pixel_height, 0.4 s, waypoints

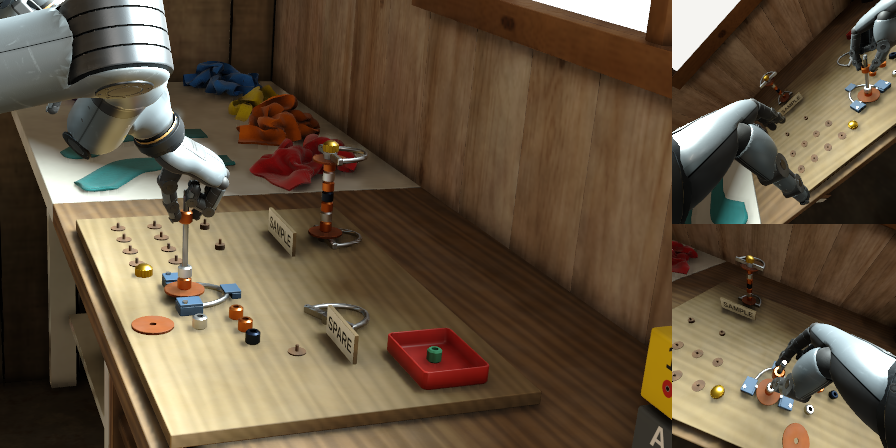R -171 481 1451, -18 94 29, 95 8 31, 6, tips 17 31 123, 25 60 125, 6 45 63, -14 43 56. L -340 390 1656, -1 100 0, -97 -1 -23, 96, tips 17 13 122, 29 -106 123, 6 -107 125, -18 -107 121. Base. Camera 630, 2 32 95, 100 -7 0

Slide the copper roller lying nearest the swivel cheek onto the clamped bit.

R185251092500500500494t502510497i499489496m500500500r500500500 L092105240
